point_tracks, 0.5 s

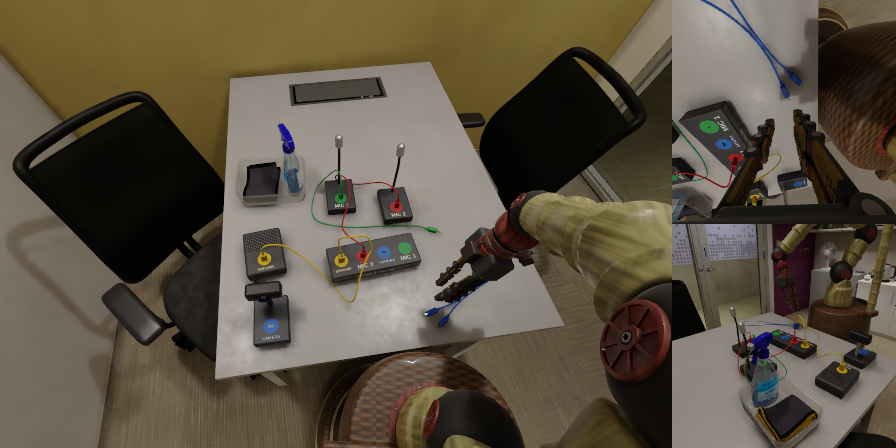R 256 150 750, -32 60 73, 2 78 -63, 29. Base. Head 3 58. Camera 851, 0 -53 -85
0: (477.4, 260.8, 0.662)
1: (442.1, 277.8, 0.765)
2: (446.9, 296.7, 0.735)
base: (0.000, 0.000, 0.000)
head: (0.054, 1.013)

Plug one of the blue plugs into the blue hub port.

0: (470.3, 275.6, 0.683)
1: (439.4, 289.0, 0.790)
2: (449.9, 307.3, 0.765)
head: (0.051, 1.013)
